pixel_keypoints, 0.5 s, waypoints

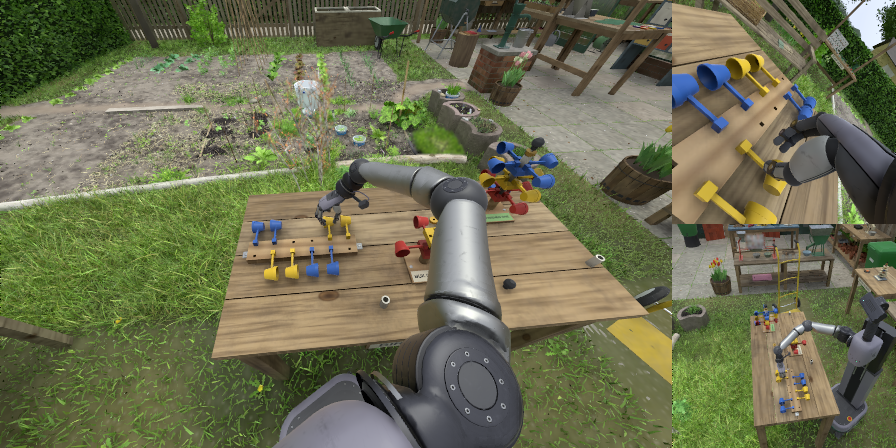R -22 -9 743, 1 71 71, -100 7 -5, 21, tips 13 23 104, 20 56 105, 6 56 105, -8 34 56. Base. Head -33 50. Camera 645, 0 -64 -77

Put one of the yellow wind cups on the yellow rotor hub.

R491458524497500519488500520t500503500i500498500m500499500r500500500 B500500500 E501500
